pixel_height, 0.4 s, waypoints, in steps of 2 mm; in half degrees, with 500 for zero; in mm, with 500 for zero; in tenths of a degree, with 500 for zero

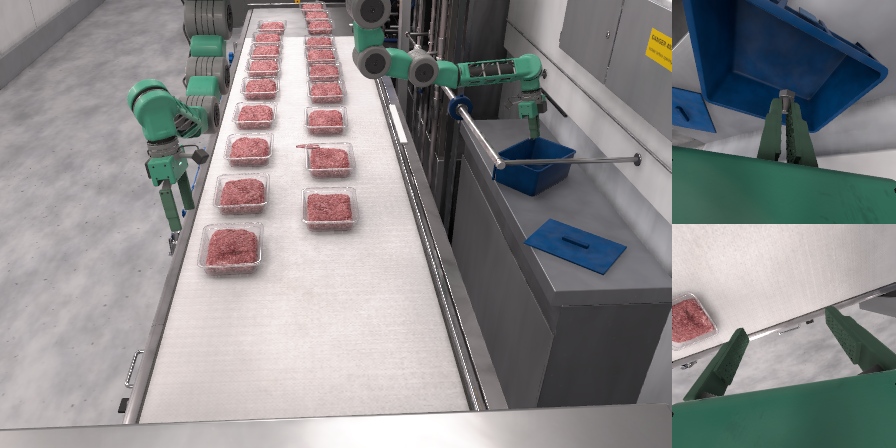R -336 697 1142, 14 98 -14, -2 -14 -99, 104. L 686 900 1966, 20 96 -18, 65 1 76, 8. Base. Camera 2000, 0 54 84, 100 0 0

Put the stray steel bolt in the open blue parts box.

R181213651 L536163505500500499492 B499500500
